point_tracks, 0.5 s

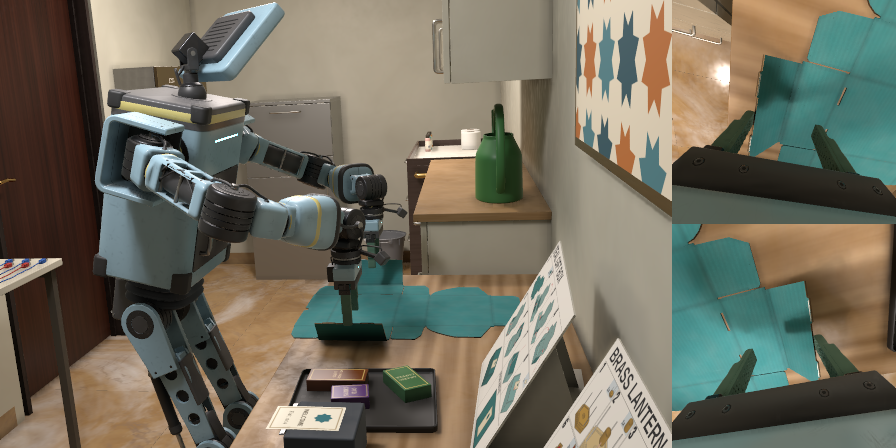R 33 199 1617, 7 97 24, -17 25 -95, 81. L 108 102 2038, 5 98 18, -17 18 -97, 81. Base. Camera 612, -6 -98 -21
0: (346.2, 260.5, 1.589)
1: (353.1, 303.3, 1.666)
2: (346.3, 319.8, 1.569)
10: (371.4, 217.4, 2.016)
11: (370.8, 263.1, 1.989)
12: (375.1, 254.9, 2.087)
base: (0.000, 0.000, 0.000)

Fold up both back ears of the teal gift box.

0: (374.4, 262.4, 1.603)
1: (379.8, 303.8, 1.683)
2: (374.9, 321.0, 1.588)
10: (392.0, 223.3, 1.985)
11: (391.5, 269.6, 1.954)
12: (395.0, 262.0, 2.051)
